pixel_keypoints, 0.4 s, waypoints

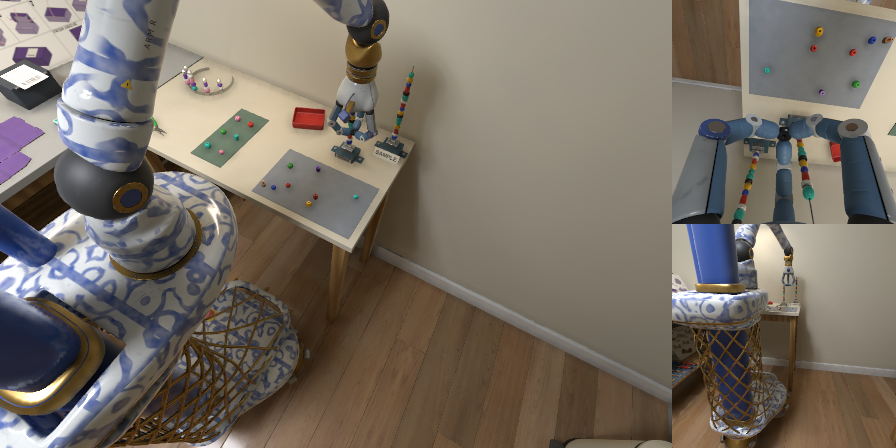R 42 -214 761, -5 55 84, -63 -66 40, 14, tips 0 -15 132, 13 7 132, -13 8 132. Base. Camera 1479, 6 -54 -84

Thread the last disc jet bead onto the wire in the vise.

R534203444530291454522282450t500501499i499499499m501499499 B500500500
